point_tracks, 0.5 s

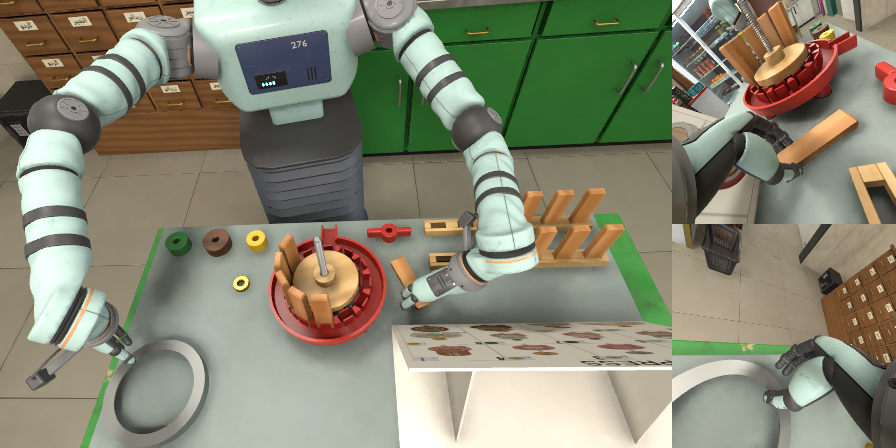R -355 215 660, 28 72 63, -64 -35 69, 31, tips 13 17 105, 20 61 105, 6 61 105. L 152 133 710, 0 43 90, 92 -36 17, 23, tips 12 -21 105, 20 -56 106, 6 -57 105. Base. Camera 686, -8 -59 -80
0: (75.7, 308.3, 0.585)
1: (129.4, 358.7, 0.643)
2: (121.4, 341.4, 0.678)
3: (0.013, 0.017, 0.105)
4: (0.020, 0.061, 0.105)
5: (0.006, 0.061, 0.105)
10: (433.6, 275.9, 0.602)
11: (428.8, 291.4, 0.714)
12: (408.2, 300.7, 0.706)
13: (0.012, -0.021, 0.105)
14: (0.020, -0.056, 0.106)
15: (0.006, -0.057, 0.105)
base: (0.000, 0.000, 0.000)

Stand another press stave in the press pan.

0: (75.7, 308.4, 0.585)
1: (129.4, 358.8, 0.643)
2: (121.5, 341.6, 0.678)
10: (434.2, 261.4, 0.577)
11: (426.8, 284.3, 0.685)
12: (412.9, 290.3, 0.681)
13: (0.013, -0.035, 0.101)
14: (0.019, -0.048, 0.104)
15: (0.005, -0.050, 0.103)
